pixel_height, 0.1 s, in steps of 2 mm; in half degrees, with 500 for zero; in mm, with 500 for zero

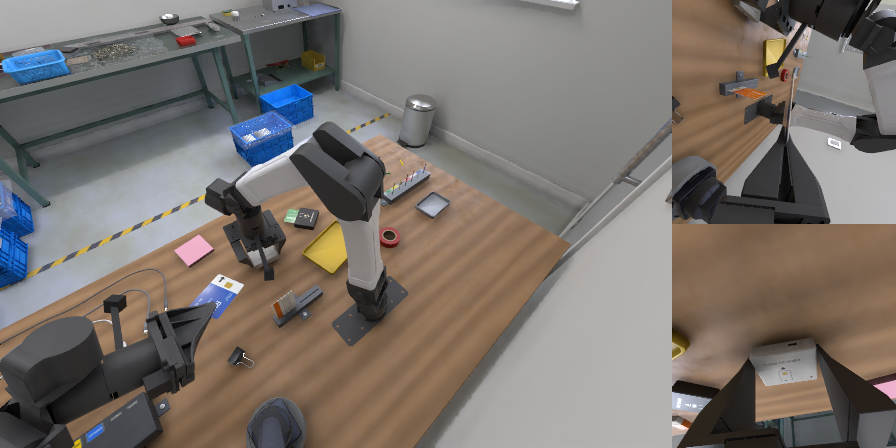R -190 627 420, -12 97 21, -85 1 -53, 75. L -216 453 203, 72 37 59, 28 -93 24, 0. Camera 1442, 0 76 65, 100 0 0

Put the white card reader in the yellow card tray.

R264257407500500500484 L208306494
